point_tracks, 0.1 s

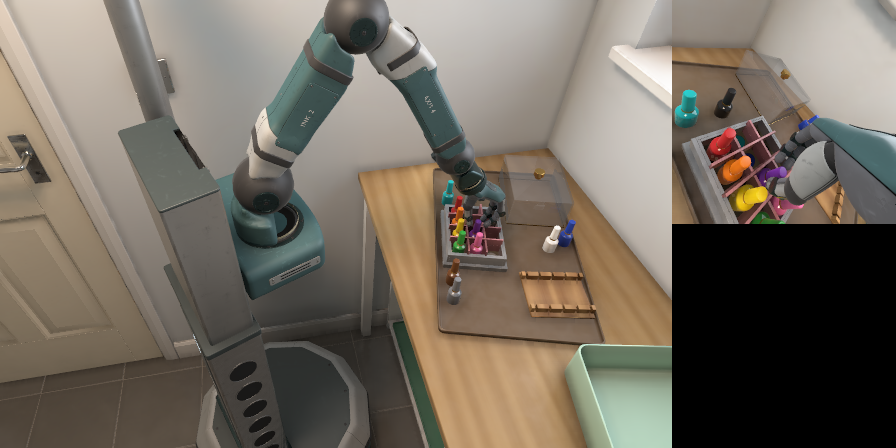R 333 -9 1145, -5 73 69, 97 -11 20, 22, tips 15 28 124, 21 66 125, 4 66 125. Base. Camera 908, -2 -70 -71
0: (490.7, 179.1, 1.062)
1: (468.4, 220.3, 1.140)
2: (484.9, 218.2, 1.149)
3: (0.015, 0.028, 0.124)
4: (0.021, 0.066, 0.125)
5: (0.004, 0.066, 0.125)
base: (0.000, 0.000, 0.000)

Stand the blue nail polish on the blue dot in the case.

0: (496.9, 171.9, 1.048)
1: (471.0, 214.2, 1.125)
2: (492.4, 211.9, 1.136)
3: (0.015, 0.022, 0.124)
4: (0.021, 0.072, 0.125)
5: (0.004, 0.072, 0.125)
